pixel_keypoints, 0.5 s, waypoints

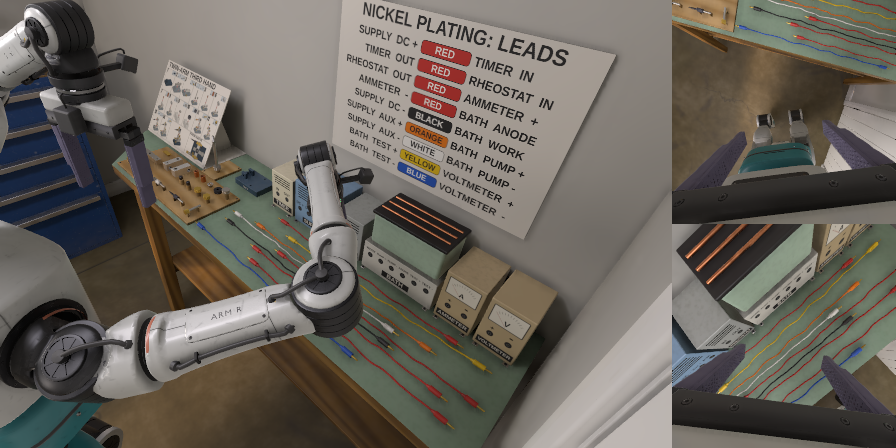R 15 49 906, 19 65 73, -4 75 -66, 128. L -387 -63 680, -7 78 63, 93 27 -23, 128. Base. Camera 778, 7 -78 -63

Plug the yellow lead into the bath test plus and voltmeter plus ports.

R495478499 L259350500 B523499456
